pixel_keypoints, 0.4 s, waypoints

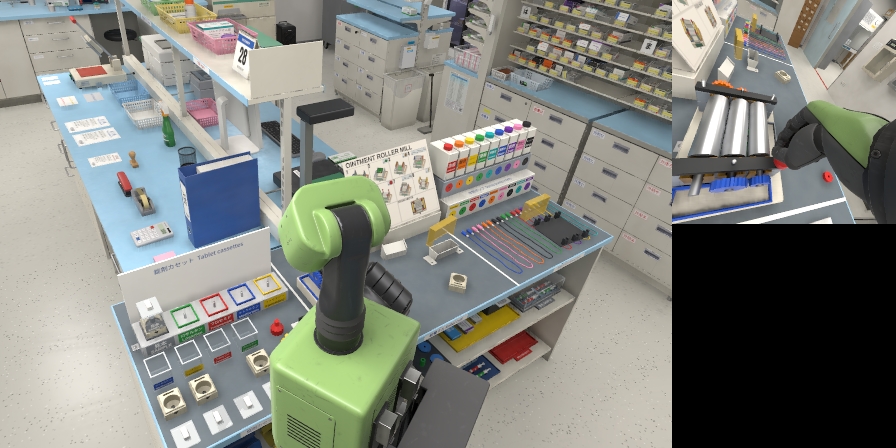R 3 168 1581, -8 72 69, 99 0 12, 0, tips 24 44 122, 23 56 125, 7 62 127, -10 40 61. Base. Camera 1209, 5 -81 -58

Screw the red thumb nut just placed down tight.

R501532497494575491503574493t491492502i500503500m500497499r500499505 B500500500
